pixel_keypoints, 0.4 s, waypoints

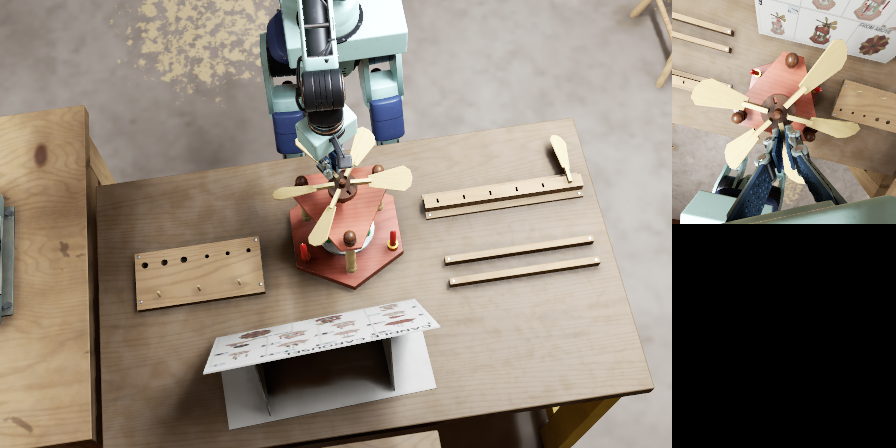R -10 -109 1706, 4 39 92, -78 58 -22, 7. Base. Camera 1747, -4 -43 -90

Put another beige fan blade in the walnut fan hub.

R491369501501406501485423500
